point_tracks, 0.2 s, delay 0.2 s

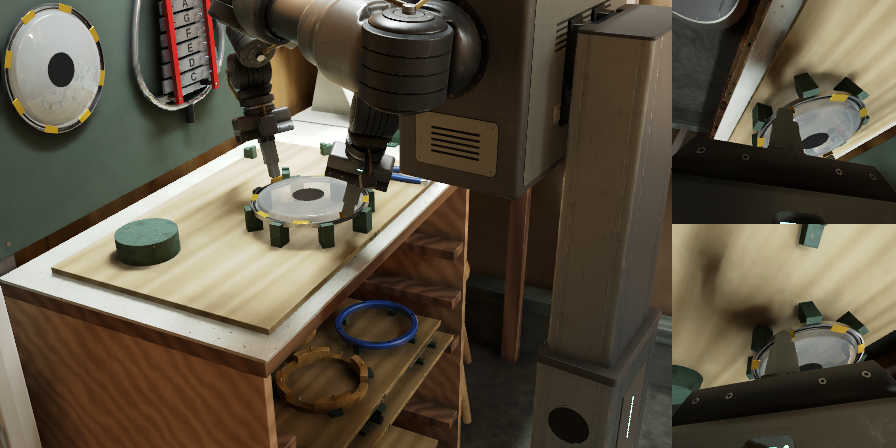R -125 -106 1591, 22 95 20, 90 -27 33, 0. L 23 -30 1420, -19 72 66, -96 -27 2, 0. Base. Camera 1576, -4 -90 -43
0: (258.9, 111.8, 1.566)
1: (268.4, 171.5, 1.587)
2: (277.6, 169.0, 1.594)
10: (362.1, 154.4, 1.340)
11: (342.5, 205.0, 1.420)
12: (353.2, 208.0, 1.419)
base: (0.000, 0.000, 0.000)

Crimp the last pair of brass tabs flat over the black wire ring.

0: (263.3, 121.3, 1.564)
1: (273.1, 181.0, 1.584)
2: (282.3, 178.4, 1.591)
10: (356.5, 159.3, 1.357)
11: (337.7, 209.5, 1.436)
12: (348.3, 212.4, 1.436)
